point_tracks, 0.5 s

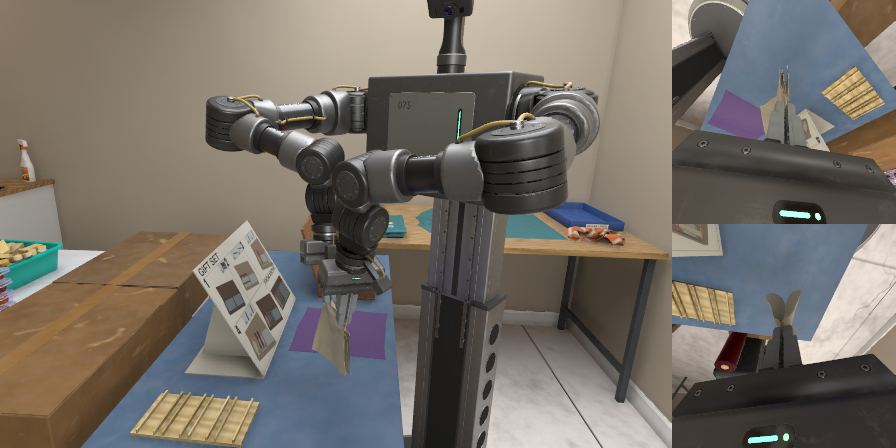R -14 152 903, 1 100 7, 95 -4 32, 3. L 15 176 818, -13 87 47, -94 4 -33, 3. Base. Camera 622, 1 -96 -27
0: (327.3, 238.6, 0.894)
1: (323.1, 296.2, 0.899)
2: (333.4, 295.2, 0.906)
10: (351.9, 263.1, 0.762)
11: (337.0, 316.3, 0.814)
12: (348.3, 315.0, 0.822)
base: (0.000, 0.000, 0.000)

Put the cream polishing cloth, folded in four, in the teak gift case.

0: (322.8, 228.7, 0.894)
1: (322.2, 286.7, 0.897)
2: (330.2, 285.1, 0.908)
10: (370.5, 249.9, 0.775)
11: (348.2, 303.4, 0.821)
12: (358.5, 300.7, 0.836)
